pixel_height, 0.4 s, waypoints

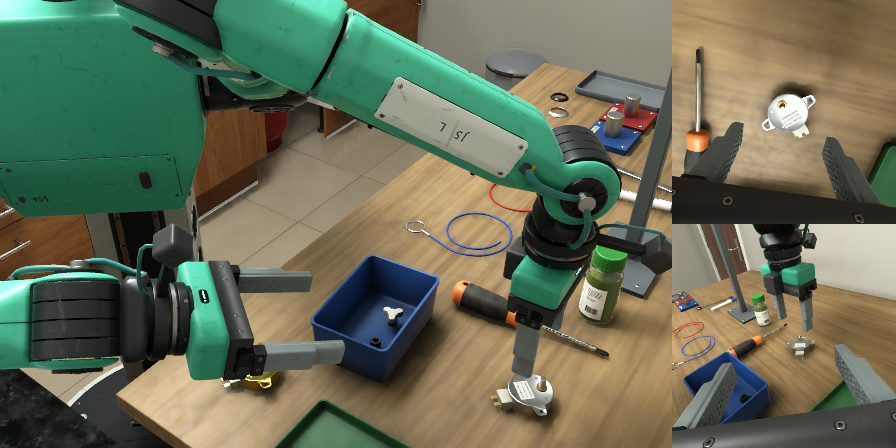R -26 461 508, 92 24 30, 31 0 -95, 92. L 212 552 565, 0 100 0, -56 0 -83, 74. Camera 641, -1 58 82, 100 1 0

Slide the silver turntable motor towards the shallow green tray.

R312313180500500500500 L530382028500500500500
